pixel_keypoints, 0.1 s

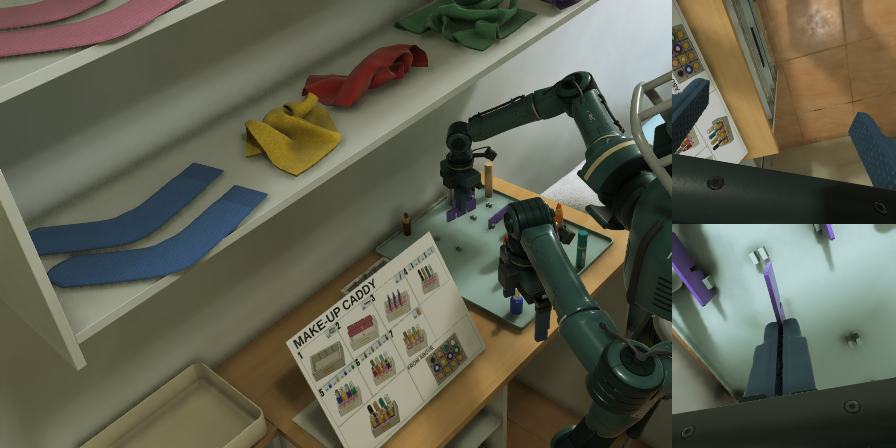R 325 -49 2111, 11 78 61, 52 48 -71, 2. L 333 155 1436, 12 79 61, 28 56 -78, 110. Base. Camera 1362, -12 -79 -61

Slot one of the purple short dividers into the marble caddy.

R611424488612479487614483490 L688552500 B500500500
